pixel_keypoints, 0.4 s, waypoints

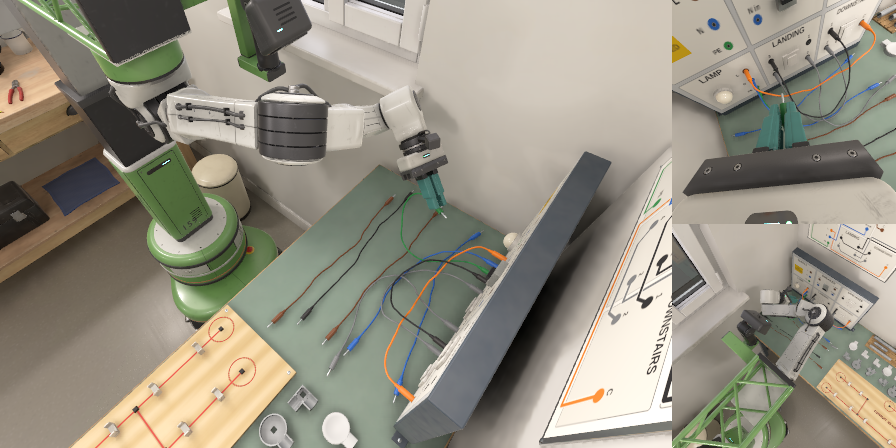R 228 -49 765, 38 92 13, -88 40 -27, 10. Base. Camera 1691, -2 -58 -81

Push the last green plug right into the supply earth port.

R621423444650486460645494459 B500500500
